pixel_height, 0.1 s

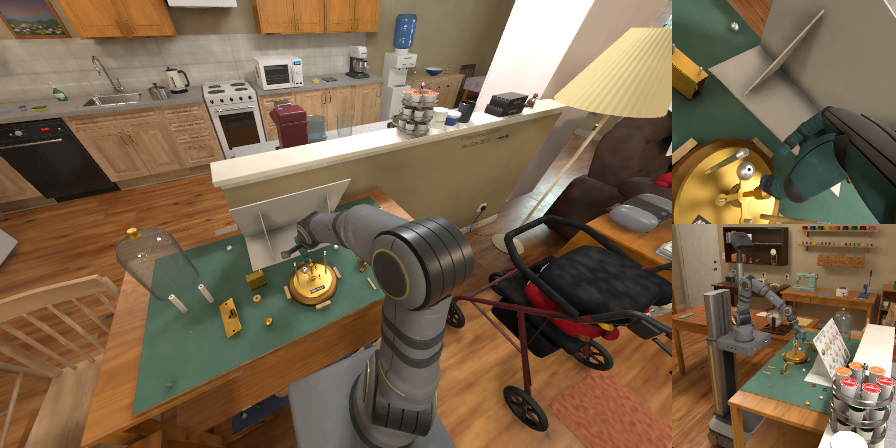R -102 564 452, 3 99 -11, -42 11 90, 15, tips 12 20 104, 12 59 105, 5 36 57. Base. Camera 709, 0 68 73, 100 0 0

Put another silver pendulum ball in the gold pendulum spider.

R309246168500510503505t500497500i500503500m500499503 B500500500
